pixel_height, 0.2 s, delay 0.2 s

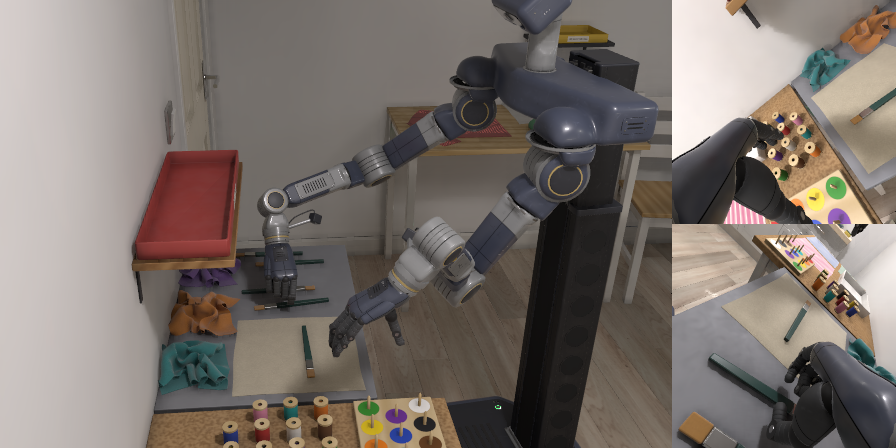R -113 922 1448, 0 100 0, 22 0 -98, 15, tips 17 25 107, 17 68 108, 6 43 74, -10 40 66, -22 39 59. L 61 760 1052, 0 100 0, 100 0 9, 96, tips 15 12 123, 21 -106 124, 4 -106 125, -13 -107 122, -28 -104 102. Base. Camera 942, 0 44 90, 100 0 0

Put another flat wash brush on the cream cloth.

R287304003500500500501t500500500i500499500m500500500r500500500l500500500 L367341182
